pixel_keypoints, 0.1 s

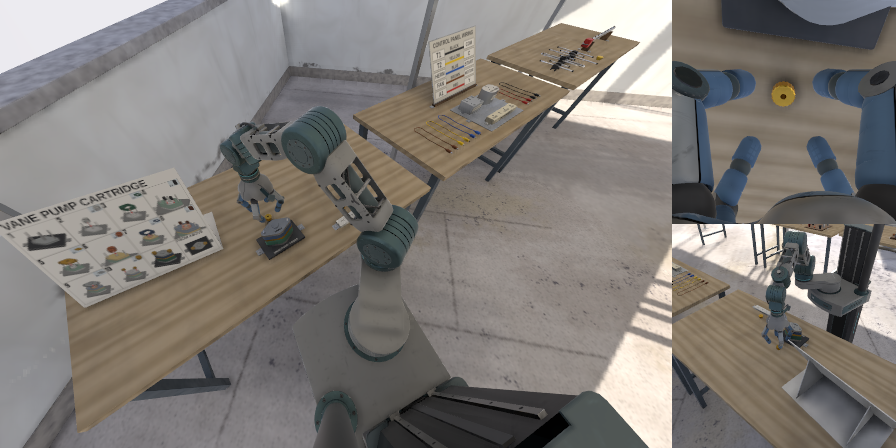R -263 -57 822, 0 56 83, -100 1 -1, 72, tips 0 -45 157, 46 0 158, 0 46 157, -46 0 157. Base. Camera 718, 0 -56 -83

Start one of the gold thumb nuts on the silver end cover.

R420447525438480522421481522t500512500i487500500m500488500r512500500 B500500500
